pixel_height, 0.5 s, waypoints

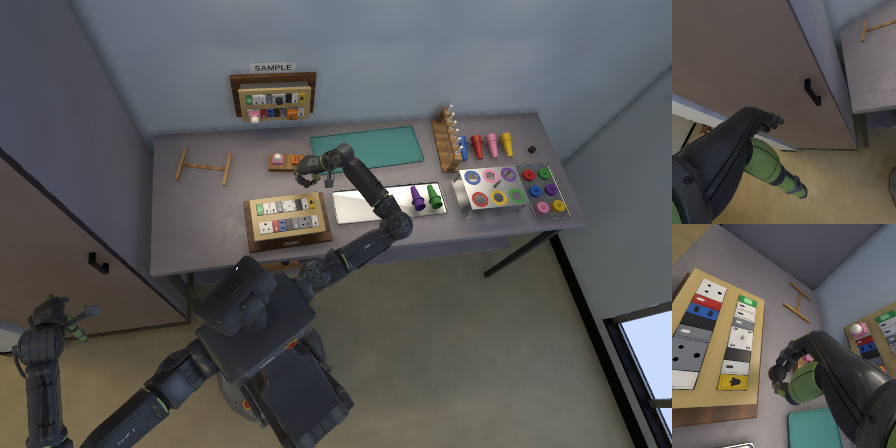R 33 1256 758, 0 100 2, -98 0 21, 20, tips 15 29 124, 24 66 125, 6 63 125, -10 42 56, -22 42 51. L -549 1071 203, 0 100 0, 63 0 -78, 96, tips 15 12 123, 21 -106 124, 4 -106 125, -13 -107 122, -28 -104 102. Base. Camera 1377, 10 90 42, 99 -11 0

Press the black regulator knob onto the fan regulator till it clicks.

R289199106499459499486t502517494i498489497m500492497r500500500l501499500 L072318305500500500500 B500500500
